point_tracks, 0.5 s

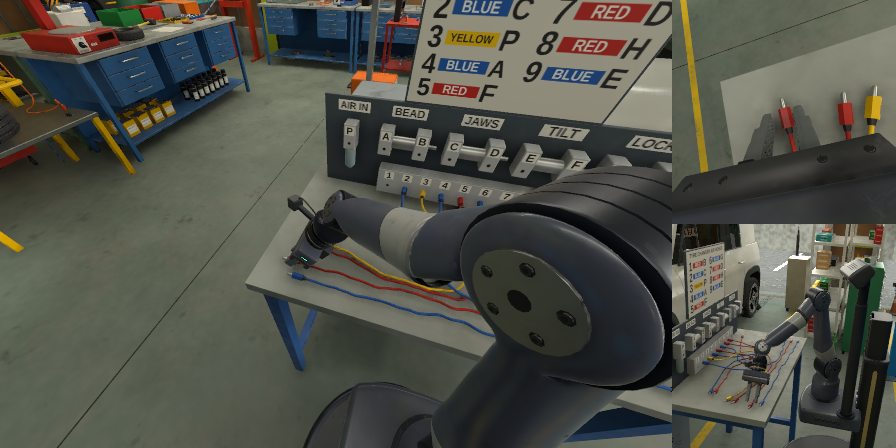R -104 77 615, -55 43 71, 31 -69 65, 27. Base. Camera 531, 0 -69 -73
0: (317.0, 235.1, 0.530)
1: (288.4, 262.1, 0.600)
2: (296.3, 247.3, 0.631)
base: (0.000, 0.000, 0.000)

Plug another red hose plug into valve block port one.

0: (317.4, 239.0, 0.539)
1: (289.3, 265.0, 0.610)
2: (297.1, 250.4, 0.641)
